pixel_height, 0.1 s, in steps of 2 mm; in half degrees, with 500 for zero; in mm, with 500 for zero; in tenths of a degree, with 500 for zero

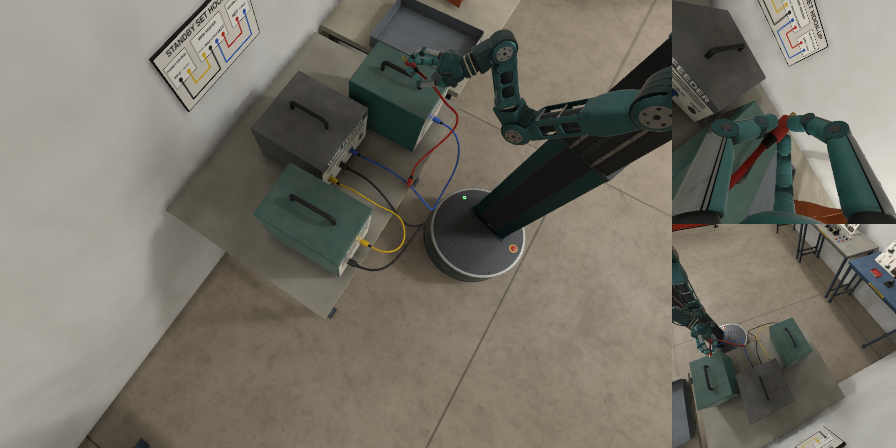R 208 828 745, -79 36 51, 30 -50 81, 16, tips 0 -17 151, 11 6 150, -16 9 151. Base. Camera 2102, -3 96 29, 100 3 0

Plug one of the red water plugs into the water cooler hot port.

R411061634499501499485t499513494i497494498m513487491 B500500500
